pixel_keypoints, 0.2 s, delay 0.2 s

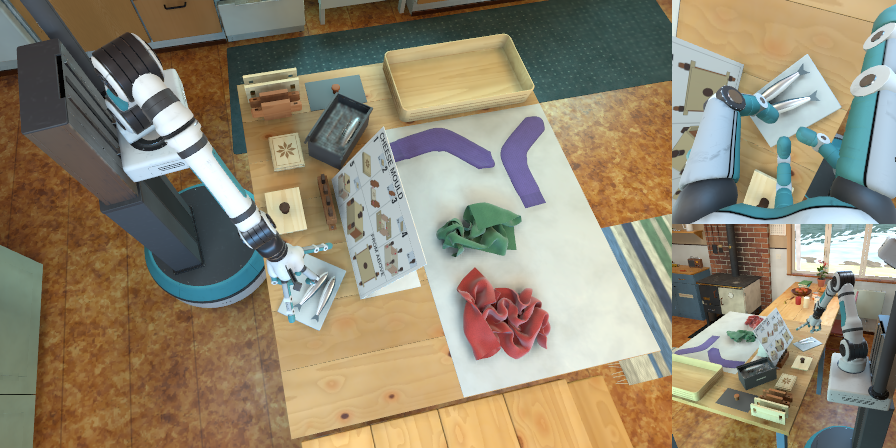R -92 153 1134, 35 56 75, -84 -17 52, 30, tips 0 -23 133, 113 -37 130, 14 19 133, -13 19 133, -113 -37 129. Base. Camera 1252, 2 -38 -92

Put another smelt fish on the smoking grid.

R448552501475587501459578504t500500500i500500501m500500500r500500500l501500500
